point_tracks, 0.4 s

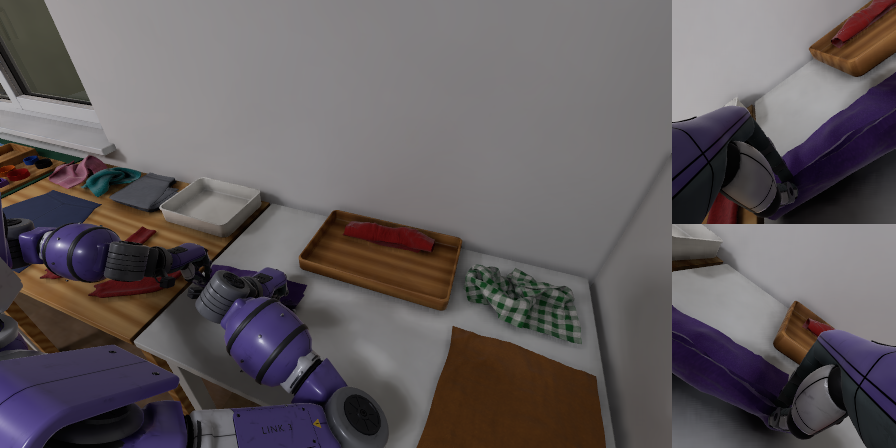R -146 180 808, 10 68 73, 40 -70 59, 0, tips 15 37 125, 17 50 125, 6 45 63, -10 43 56. L -330 135 877, 10 68 73, -40 70 -60, 0, tips 16 -40 123, 17 -55 124, 7 -45 63, -10 -43 56. Base. Camera 1468, -3 -79 -61
0: (258.3, 270.9, 0.721)
1: (269.7, 304.6, 0.803)
2: (274.1, 297.4, 0.814)
3: (0.015, 0.037, 0.125)
4: (0.017, 0.050, 0.125)
5: (0.006, 0.045, 0.063)
6: (-0.010, 0.043, 0.056)
10: (183.5, 246.7, 0.790)
11: (201.0, 280.1, 0.871)
12: (205.9, 273.8, 0.883)
13: (0.016, -0.040, 0.123)
14: (0.017, -0.055, 0.124)
15: (0.007, -0.045, 0.063)
16: (-0.010, -0.043, 0.056)
base: (0.000, 0.000, 0.000)

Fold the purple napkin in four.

0: (254.5, 282.6, 0.717)
1: (266.3, 315.4, 0.798)
2: (270.8, 307.9, 0.811)
3: (0.018, 0.061, 0.115)
4: (0.022, 0.027, 0.114)
5: (0.007, 0.045, 0.063)
10: (179.6, 256.7, 0.786)
11: (197.4, 289.4, 0.867)
12: (202.5, 282.9, 0.879)
13: (0.018, -0.055, 0.117)
14: (0.020, -0.038, 0.117)
16: (-0.010, -0.042, 0.056)
